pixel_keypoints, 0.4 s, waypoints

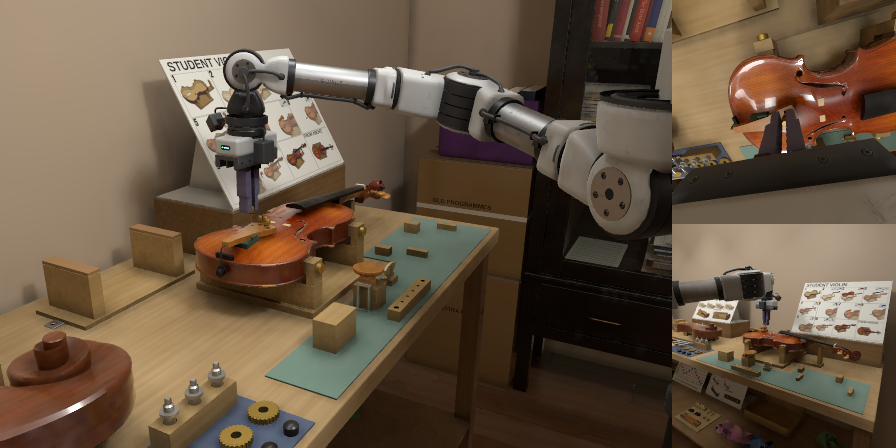R -149 -33 1045, -2 95 30, 48 -25 84, 8. Base. Camera 464, 0 -95 -33

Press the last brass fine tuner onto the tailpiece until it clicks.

R411372502410478506416474499
